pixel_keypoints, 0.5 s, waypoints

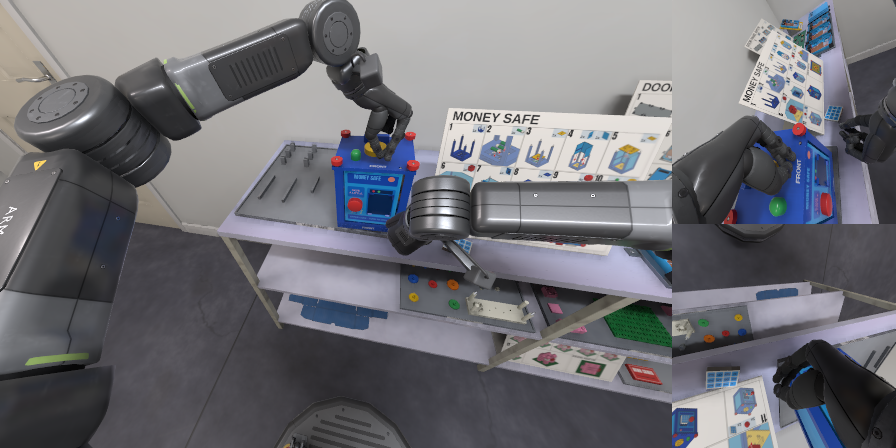R 191 16 496, 59 -19 78, -60 55 59, 0, tips 15 38 124, 24 51 125, 6 54 125, -10 41 66, -21 39 60. L 101 -144 460, 5 68 73, -94 28 -20, 0, tips 13 -36 121, 24 -48 125, 5 -50 125, -10 -43 56, -22 -42 50. Base. Head 12 38. Camera 469, -3 -68 -73

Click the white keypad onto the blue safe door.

R591489496612500497592508515t499489500i500515501m500513500r500500500l500500500 L557294501544395499553392499t504473489i496511494m500514491r499500502l501500501
